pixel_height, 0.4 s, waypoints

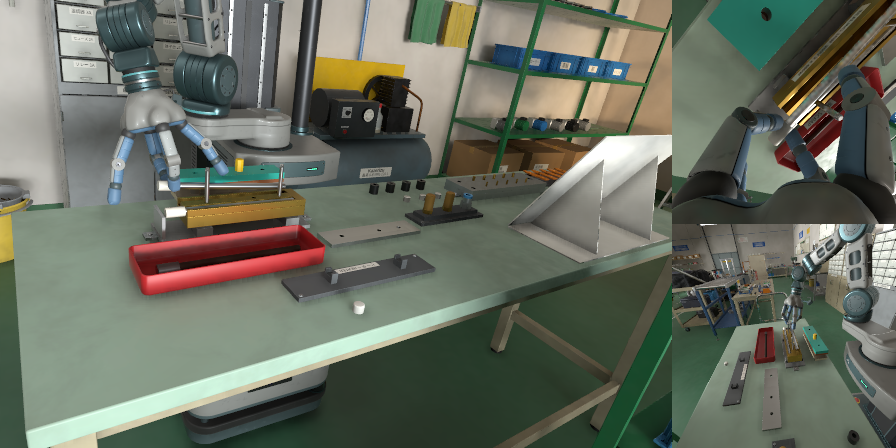R -256 307 804, 32 94 -12, 53 -28 -80, 10, tips 0 -14 156, 98 0 156, 0 15 157, -98 0 156. Base. Camera 404, 6 40 92, 99 -14 0

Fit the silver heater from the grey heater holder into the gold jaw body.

R170187084492500497490t500531478i500500500m500454456r500500500 B500500500
